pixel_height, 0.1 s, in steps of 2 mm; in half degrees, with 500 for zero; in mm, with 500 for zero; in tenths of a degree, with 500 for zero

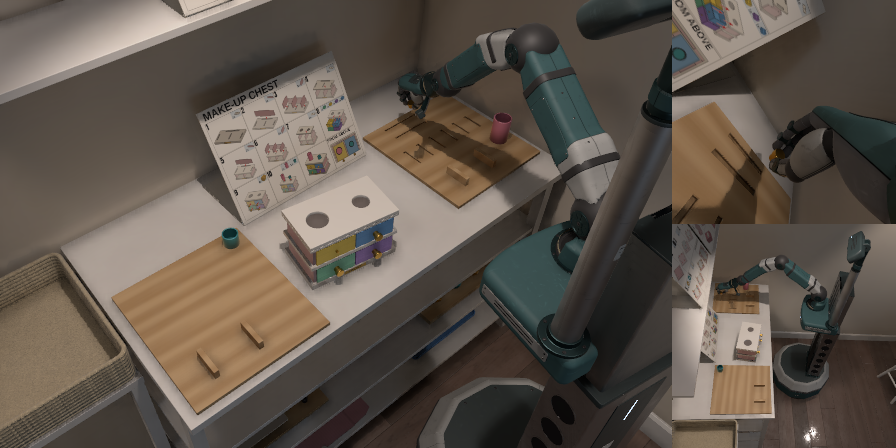R 212 1083 1490, 11 92 37, -65 -21 73, 11, tips 15 34 124, 25 60 125, 6 60 125. Base. Camera 1980, 0 73 69, 100 0 0

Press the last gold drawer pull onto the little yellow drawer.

R410101450500500500489t502514496i498492498m500494497 B467499549
